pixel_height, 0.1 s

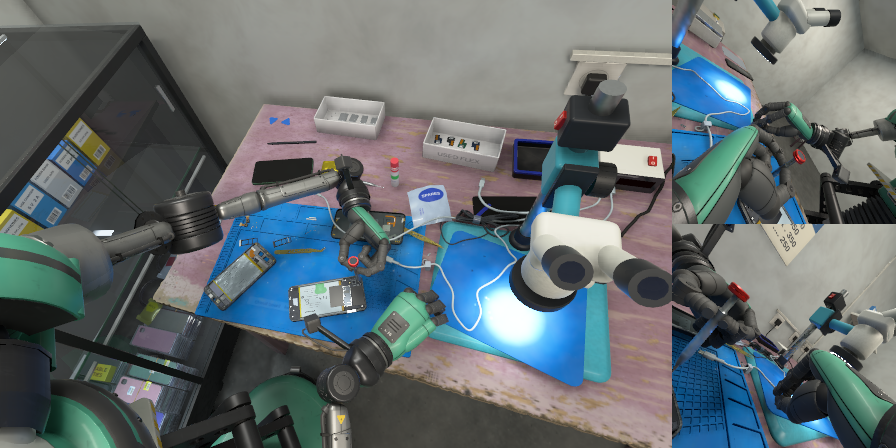R 61 646 214, 49 79 37, 56 -61 56, 0, tips 14 39 124, 22 48 125, 4 50 125, -12 51 122, -28 53 109. L -60 611 265, -46 14 -88, -89 -3 46, 0, tips 18 -37 106, 19 -53 107, 6 -46 62, -10 -43 56, -22 -42 51. Camera 694, -13 84 52, 99 15 0

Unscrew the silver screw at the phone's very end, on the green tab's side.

R423304048500500500501t501503499i501502500m500500500r500500500l500501500 L353275080500500500501t502485492i503515490m500500500r500500500l500500500
